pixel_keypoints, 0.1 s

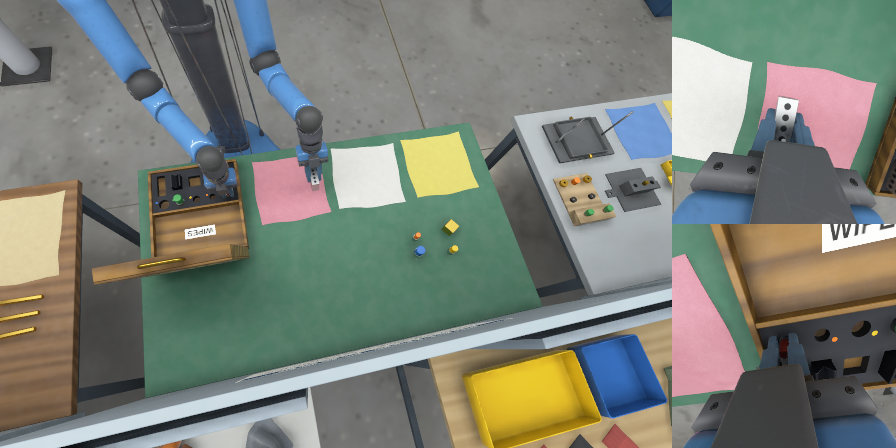R -375 -109 1205, -7 34 94, -97 18 -14, 15. L -75 -160 1178, 1 63 77, -97 18 -14, 25. Base. Camera 1166, 7 -34 -94

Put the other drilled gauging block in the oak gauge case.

R383427500398450501384454500 L475384499474428500480426497 B500500500
